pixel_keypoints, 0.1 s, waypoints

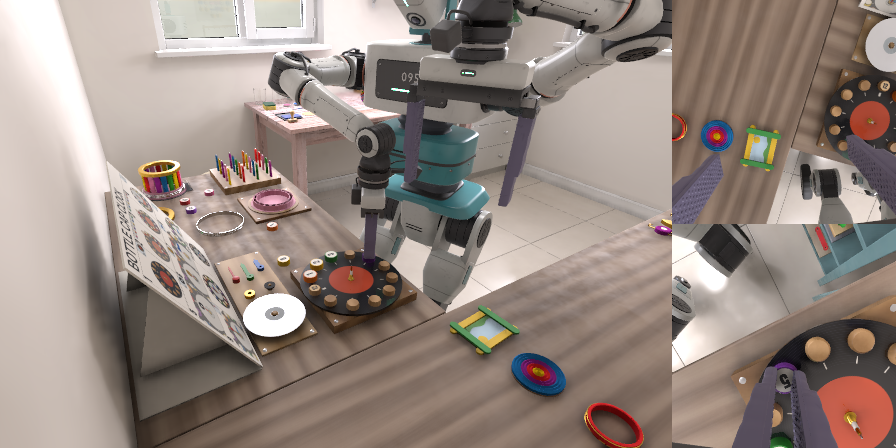R 77 60 888, -1 87 49, -8 49 -87, 16. L 171 -58 552, -1 87 49, -82 -28 50, 128. Base. Camera 537, 1 -87 -49

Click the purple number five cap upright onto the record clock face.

R535476506532537506532551507 L631312499571424500670460497 B500500500
